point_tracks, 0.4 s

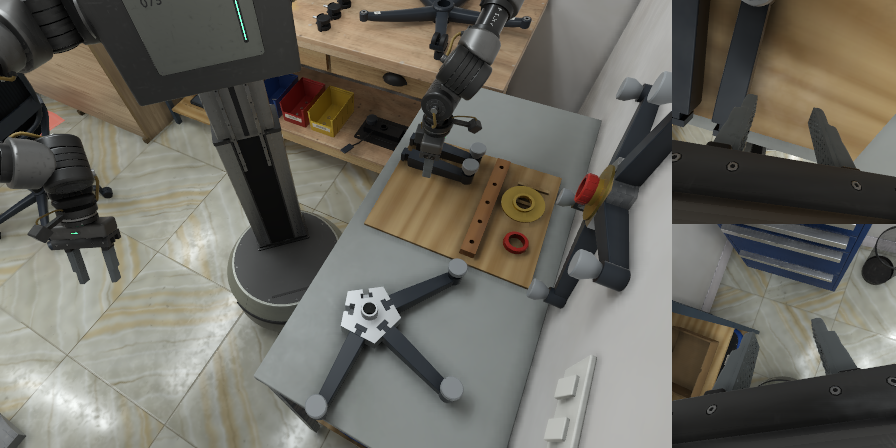R -485 107 820, 7 92 37, -100 6 4, 56. L 240 -155 1028, 6 55 83, -34 80 -50, 54. Camera 884, -7 -55 -83
0: (80.0, 220.8, 0.775)
1: (116.3, 274.0, 0.819)
2: (80.2, 276.1, 0.822)
10: (435.4, 127.7, 0.928)
11: (425.5, 173.4, 1.009)
12: (431.8, 152.5, 1.047)

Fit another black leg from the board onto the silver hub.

0: (79.9, 220.9, 0.775)
1: (116.2, 274.1, 0.819)
2: (80.1, 276.2, 0.822)
10: (437.3, 110.3, 0.961)
11: (425.7, 155.4, 1.044)
12: (435.5, 136.6, 1.078)
